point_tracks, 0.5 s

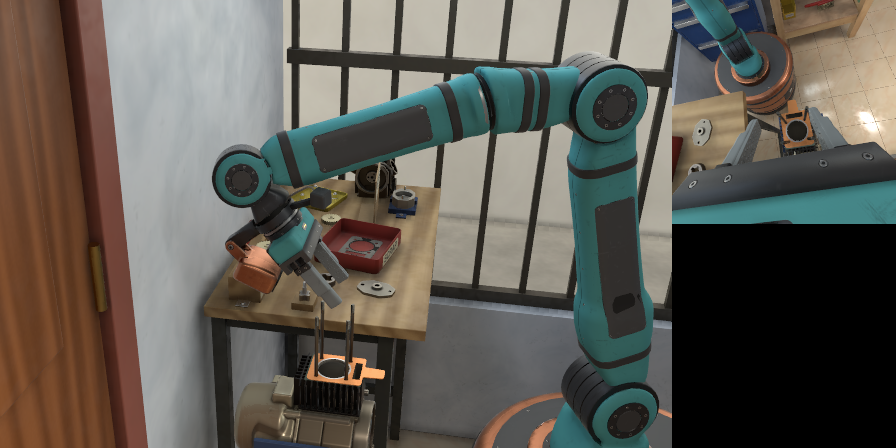R 0 96 1145, 62 75 25, -14 41 -90, 68. Base. Camera 712, 3 -91 -42
0: (285.5, 227.0, 1.115)
1: (338.8, 271.8, 1.184)
2: (330.7, 299.8, 1.105)
base: (0.000, 0.000, 0.000)

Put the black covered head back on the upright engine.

0: (311.3, 172.0, 1.225)
1: (342.2, 216.0, 1.318)
2: (352.3, 237.1, 1.239)
